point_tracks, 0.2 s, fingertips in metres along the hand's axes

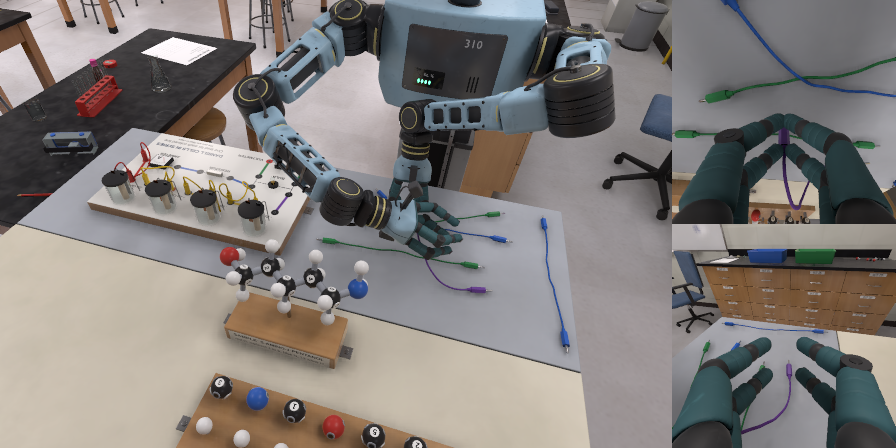R 216 22 804, 94 28 20, -6 71 -71, 24, tips 19 -20 131, 19 20 131, -19 20 131, -19 -20 131. L 165 -32 981, -5 88 48, 99 11 -8, 0, tips 19 5 130, 19 -5 130, -19 -8 131, -19 9 131. Base. Camera 1585, 2 -71 -70
0: (390.8, 216.5, 0.779)
1: (446.1, 226.3, 0.819)
2: (449.0, 242.9, 0.788)
3 thumb: (0.019, -0.020, 0.131)
4 index: (0.019, 0.020, 0.131)
5 middle: (-0.019, 0.020, 0.131)
6 ring: (-0.019, -0.020, 0.131)
10: (412.4, 160.8, 0.923)
11: (409.5, 209.7, 0.980)
12: (400.9, 208.8, 0.982)
13 thumb: (0.019, 0.005, 0.130)
14 index: (0.019, -0.005, 0.130)
15 middle: (-0.019, -0.008, 0.131)
16 ring: (-0.019, 0.009, 0.131)
base: (0.000, 0.000, 0.000)

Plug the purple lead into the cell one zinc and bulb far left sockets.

0: (417.6, 242.1, 0.803)
1: (470.3, 248.6, 0.843)
2: (474.7, 265.5, 0.812)
10: (412.7, 160.8, 0.923)
11: (409.7, 209.7, 0.980)
12: (401.1, 208.8, 0.982)
13 thumb: (0.019, -0.005, 0.125)
14 index: (0.019, 0.012, 0.121)
15 middle: (-0.019, 0.011, 0.122)
16 ring: (-0.019, -0.011, 0.121)
